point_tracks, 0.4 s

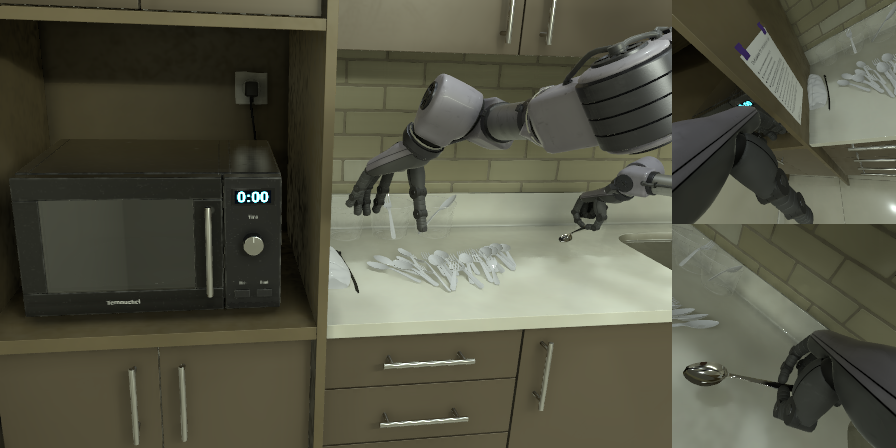R 666 11 1704, -18 91 36, -39 -41 83, 0, tips 15 34 109, 21 51 110, 5 44 66, -12 42 59, -27 39 53. L 99 -14 1054, -4 95 30, 64 25 -72, 96, tips 15 12 123, 26 -105 124, 5 -106 125, -16 -106 122, -40 -102 103. Base. Camera 574, 4 -95 -30
0: (597.5, 185.4, 1.660)
1: (585.2, 228.7, 1.696)
2: (580.0, 225.6, 1.712)
3: (0.015, 0.034, 0.109)
4: (0.021, 0.051, 0.110)
5: (0.005, 0.044, 0.066)
6: (-0.012, 0.042, 0.059)
7: (-0.027, 0.039, 0.053)
10: (399.6, 143.3, 1.018)
11: (420.5, 223.7, 1.012)
12: (370.9, 206.5, 1.096)
13: (0.015, 0.012, 0.123)
14: (0.026, -0.105, 0.124)
15: (0.005, -0.106, 0.125)
16: (-0.016, -0.106, 0.122)
17: (-0.040, -0.102, 0.103)
base: (0.000, 0.000, 0.000)

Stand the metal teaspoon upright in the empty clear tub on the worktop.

0: (594.2, 171.9, 1.607)
1: (583.8, 211.7, 1.674)
2: (577.3, 208.0, 1.686)
3: (0.016, 0.039, 0.107)
4: (0.021, 0.047, 0.108)
6: (-0.011, 0.041, 0.059)
10: (399.7, 143.4, 1.018)
11: (420.5, 223.7, 1.012)
12: (370.9, 206.6, 1.096)
